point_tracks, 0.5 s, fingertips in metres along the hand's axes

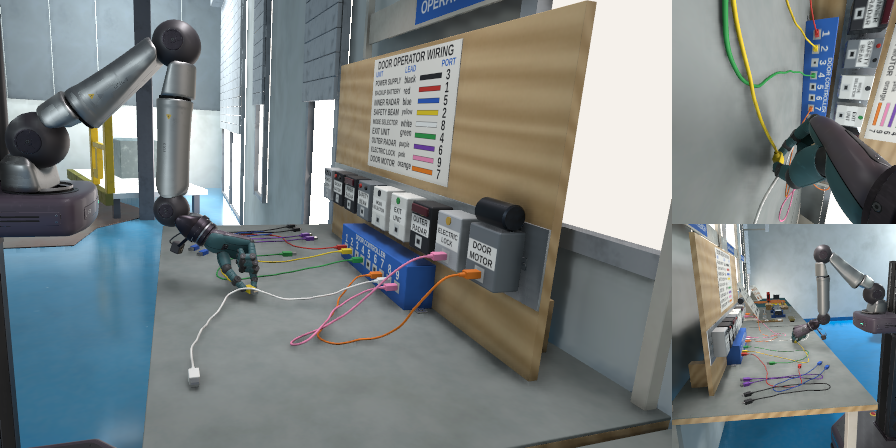R -193 134 1065, 43 81 -40, 77 -9 64, 3, tips 15 33 124, 16 58 126, 7 44 64, -10 41 57, -21 41 52. Base. Camera 392, 6 -98 -21
0: (228.7, 239.0, 1.113)
1: (242.6, 284.8, 1.057)
2: (251.9, 283.0, 1.072)
3 thumb: (0.015, 0.033, 0.124)
4 index: (0.016, 0.058, 0.126)
5 middle: (0.007, 0.044, 0.064)
6 ring: (-0.010, 0.041, 0.057)
7 little: (-0.021, 0.041, 0.052)
base: (0.000, 0.000, 0.000)

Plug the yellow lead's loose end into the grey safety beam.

0: (250.7, 200.3, 1.151)
1: (278.1, 240.4, 1.121)
2: (282.9, 238.8, 1.139)
3 thumb: (0.017, 0.049, 0.119)
4 index: (0.018, 0.041, 0.119)
5 middle: (0.007, 0.045, 0.063)
6 ring: (-0.010, 0.042, 0.056)
7 little: (-0.021, 0.042, 0.051)
